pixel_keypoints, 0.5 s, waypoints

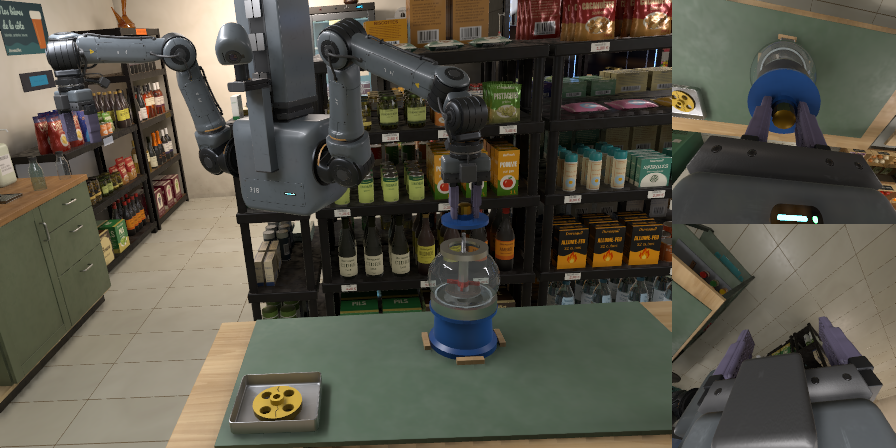R -672 -231 1395, 7 94 34, -85 -12 51, 94. L 278 -26 1130, 7 94 34, 100 -5 -9, 35. Base. Camera 716, -7 -94 -34

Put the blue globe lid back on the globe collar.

R238301500 L626408504637488504616489503 B500500500
